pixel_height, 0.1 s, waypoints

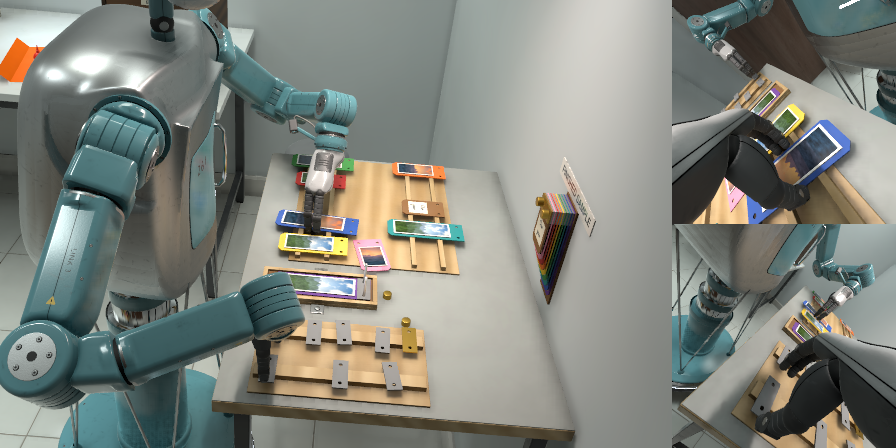R -47 764 763, 0 100 2, 4 -2 100, 65, tips 15 6 124, 21 87 125, 4 87 125. L 15 784 1177, 0 100 0, 12 0 99, 55, tips 15 -12 124, 21 -82 125, 4 -83 125. Base. Camera 808, 4 56 83, 100 -7 0

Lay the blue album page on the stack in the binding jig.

R267353043500500500501t500499500i500501500m500500500 L314215024500500500490t500495500i500504500m500508500 B500500500
